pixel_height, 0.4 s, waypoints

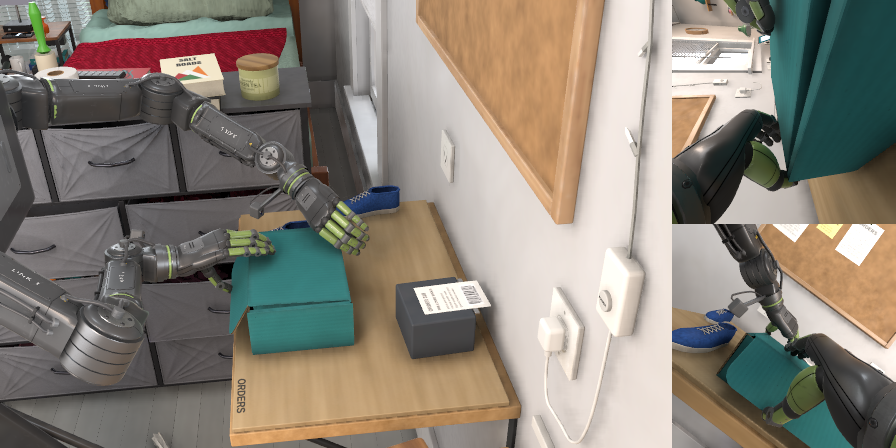R -199 756 1134, 65 73 24, 68 -69 24, 96, tips 16 -6 122, 21 106 124, 4 106 125, -12 107 122, -28 104 102. L 3 744 1195, 77 64 -3, -8 14 99, 55, tips 15 -12 125, 21 -82 125, 4 -81 125, -12 -81 122, -27 -84 109. Base. Camera 836, -2 51 86, 100 4 0

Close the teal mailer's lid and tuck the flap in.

R250271070500501497500t499498500m500500500r500500500l500500500 L352242086499499500501t506500499i501500500m500500500r500500500l500500500 B500500500
